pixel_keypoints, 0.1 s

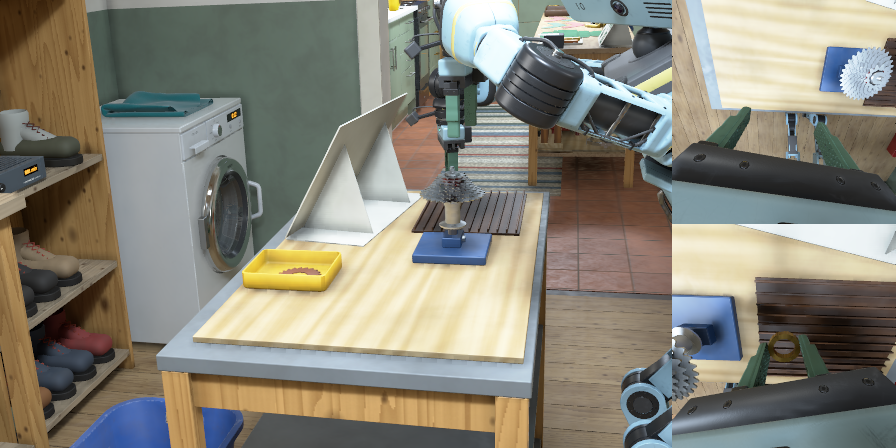R 261 -109 1972, 6 95 30, -1 -30 96, 41. L 222 -174 1533, 6 95 30, 42 -30 86, 89. Base. Camera 640, -5 -95 -30

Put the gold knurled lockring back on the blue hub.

R613325484617409486610401482 L623248500 B500500500
